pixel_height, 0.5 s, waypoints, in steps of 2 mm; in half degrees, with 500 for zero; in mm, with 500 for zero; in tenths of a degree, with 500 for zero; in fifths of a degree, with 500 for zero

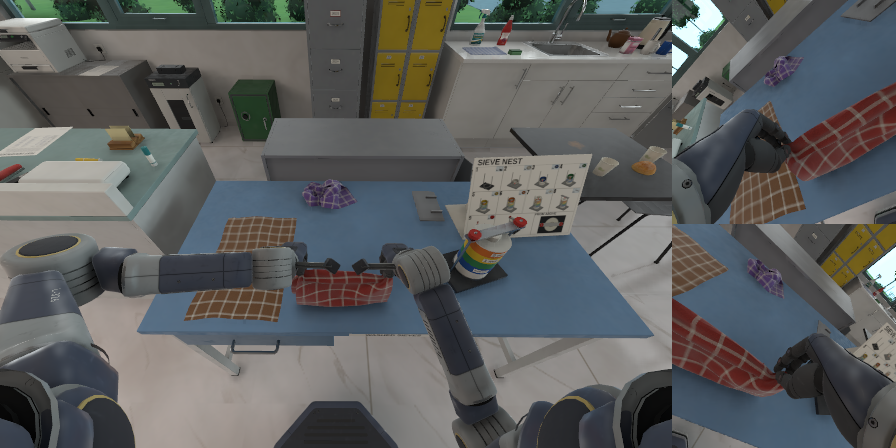R 134 570 333, 0 100 0, 2 0 100, 0, tips 17 47 122, 24 57 126, 5 51 124, -13 49 121, -28 51 109. L -92 570 337, 0 100 0, -1 0 -100, 0, tips 16 -51 120, 21 -62 127, 4 -51 123, -13 -50 122, -28 -52 109. Base. Head 0 48. Camera 1539, 0 75 67, 100 0 0

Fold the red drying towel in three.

R385292469500500500500t503528483i495477490m500492496r500501500l500500500 L300291469500500500500t503476485i499528488m501506497r500500500l500499500 B500500500
